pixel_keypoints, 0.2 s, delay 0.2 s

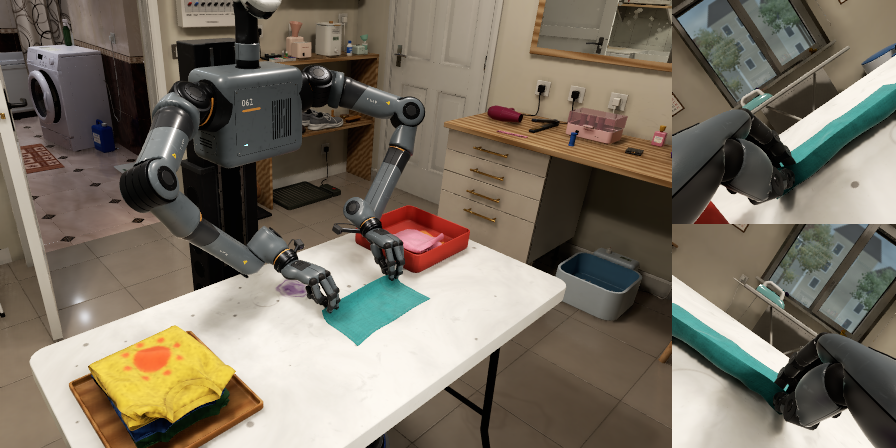R -17 197 1225, 41 91 10, 64 -20 -74, 0, tips 18 44 121, 25 60 124, 6 58 124, -14 43 56. L 146 136 1365, 21 98 -7, -53 18 83, 0, tips 17 -43 122, 24 -57 125, 6 -56 123, -14 -43 57. Base. Camera 735, 4 -90 -43

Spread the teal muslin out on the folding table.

R471554503t501510496i499491497m500493497r500500500 L542509502t502487494i499509497m500507497r500501500 B500500500
